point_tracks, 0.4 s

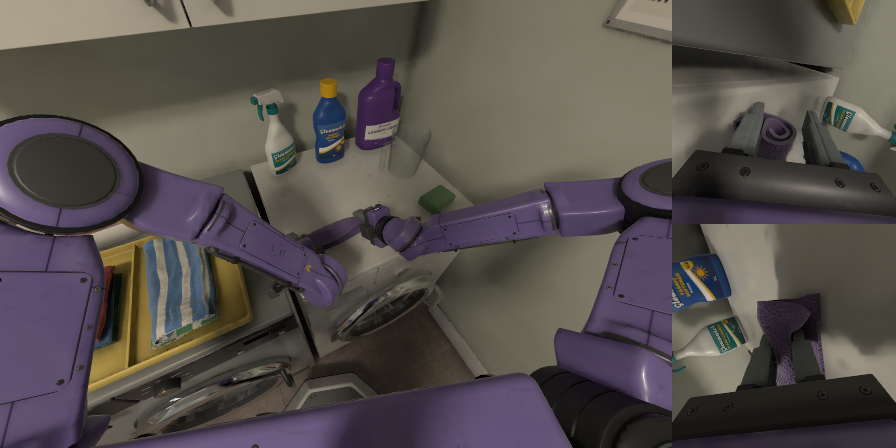R 69 -17 687, -41 -22 88, 27 90 35, 23. L -109 58 621, -40 -21 89, -28 -90 -34, 47. Base. Head -8 52. Camera 565, 0 -61 -79
0: (384.0, 227.2, 0.581)
1: (357.3, 210.3, 0.679)
2: (360.9, 223.9, 0.694)
10: (306.6, 262.1, 0.514)
11: (288.3, 234.1, 0.609)
12: (297.2, 256.6, 0.632)
base: (0.000, 0.000, 0.000)
head: (-0.140, 0.909)

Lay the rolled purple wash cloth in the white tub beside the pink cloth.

0: (384.0, 227.2, 0.581)
1: (357.4, 210.4, 0.679)
2: (361.0, 223.8, 0.694)
10: (300.6, 242.3, 0.488)
11: (286.5, 227.6, 0.599)
12: (298.1, 254.3, 0.605)
head: (-0.138, 0.909)
